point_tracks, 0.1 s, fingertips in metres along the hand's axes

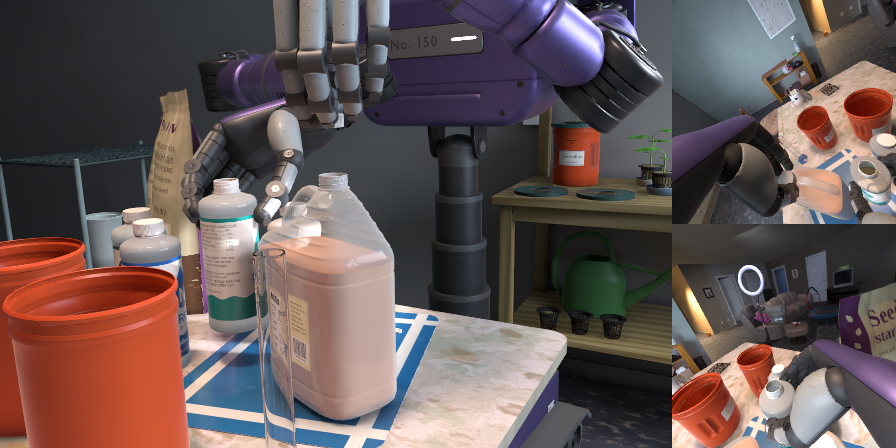R -150 -22 897, -17 82 -55, -96 -2 27, 72, tips 26 33 217, 36 132 219, 7 131 219, -22 125 213, -48 129 191. L -20 -148 772, 4 97 23, 29 -23 93, 29, tips 27 -53 217, 37 -106 219, 7 -111 220, -22 -103 213, -48 -106 191. Camera 386, -4 -98 -21
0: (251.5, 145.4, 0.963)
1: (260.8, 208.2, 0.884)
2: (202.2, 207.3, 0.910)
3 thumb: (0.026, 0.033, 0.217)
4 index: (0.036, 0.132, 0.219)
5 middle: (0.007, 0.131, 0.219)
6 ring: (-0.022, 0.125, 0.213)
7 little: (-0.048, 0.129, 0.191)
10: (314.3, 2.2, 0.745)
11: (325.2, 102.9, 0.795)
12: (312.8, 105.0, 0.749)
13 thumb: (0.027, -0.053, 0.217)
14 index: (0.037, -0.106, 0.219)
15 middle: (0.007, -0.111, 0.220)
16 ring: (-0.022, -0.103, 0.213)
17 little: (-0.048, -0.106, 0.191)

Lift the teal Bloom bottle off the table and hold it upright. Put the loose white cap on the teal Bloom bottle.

0: (251.8, 144.1, 0.963)
1: (256.3, 206.5, 0.887)
2: (206.9, 205.9, 0.908)
3 thumb: (0.031, 0.068, 0.210)
4 index: (0.036, 0.111, 0.215)
5 middle: (0.007, 0.119, 0.216)
10: (281.9, 11.0, 0.772)
11: (290.5, 108.5, 0.814)
12: (284.6, 109.5, 0.780)
13 thumb: (0.030, -0.085, 0.206)
14 index: (0.036, -0.088, 0.213)
15 middle: (0.008, -0.099, 0.215)
